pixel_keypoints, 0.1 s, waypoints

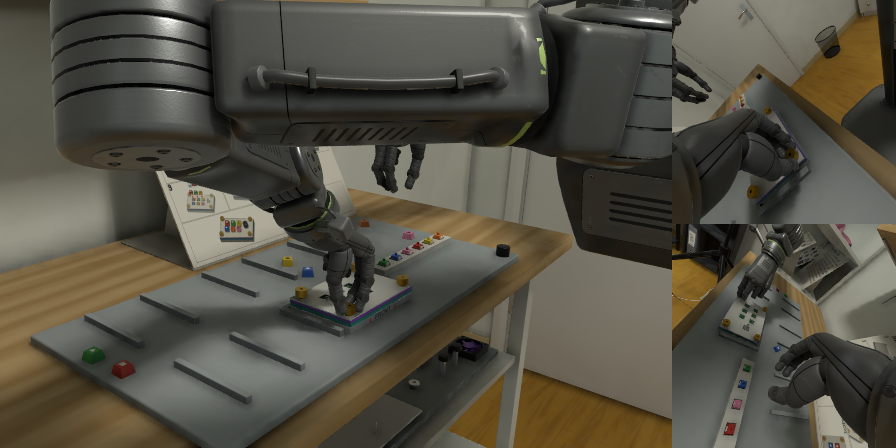R 98 -63 955, -3 95 30, -85 13 -51, 21, tips 12 22 105, 20 56 105, 5 56 105, -8 34 56, -18 33 50. L 15 95 746, -3 95 30, -68 20 -71, 8, tips 13 -27 104, 21 -49 106, 5 -46 105, -8 -34 55, -18 -34 49. Base. Camera 361, 3 -95 -30

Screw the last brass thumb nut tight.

R567320499572437498553440500t499498500i501501499m501500500l501499500 L516473498501623493521610502t501505500i503498500m497494501r500500500l501500499 B501501499
